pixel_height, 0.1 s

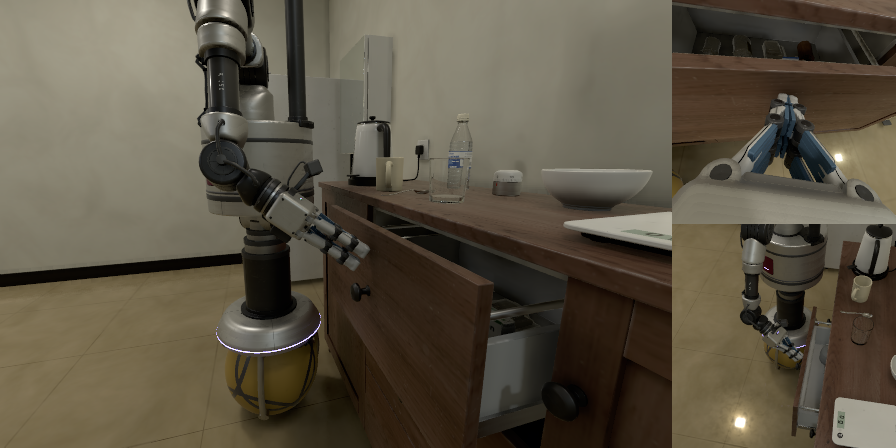R 30 160 499, 81 58 1, 1 0 -100, 0. Camera 321, 0 21 98, 100 1 0

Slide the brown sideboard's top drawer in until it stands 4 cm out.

R378250161500499499500
